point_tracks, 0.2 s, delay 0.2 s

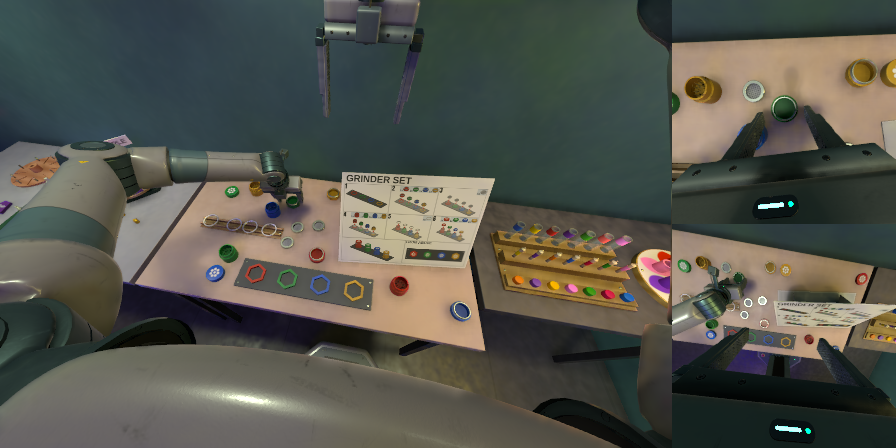R 51 -221 443, 0 57 82, 98 14 -10, 128. L -178 -98 877, 1 23 97, 100 4 -2, 74. Base. Head 10 55. Camera 1517, 0 -57 -82
0: (367.7, 34.5, 0.345)
1: (323.9, 107.7, 0.450)
2: (398.5, 114.6, 0.436)
10: (282.2, 186.0, 0.760)
11: (301.6, 198.4, 0.876)
12: (277.7, 197.6, 0.878)
base: (0.000, 0.000, 0.000)
head: (0.175, 0.959)

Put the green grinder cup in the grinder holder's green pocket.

0: (368.1, 34.7, 0.346)
1: (324.3, 107.7, 0.451)
2: (398.7, 114.5, 0.436)
10: (286.1, 178.2, 0.803)
11: (303.2, 199.4, 0.904)
12: (280.0, 198.6, 0.906)
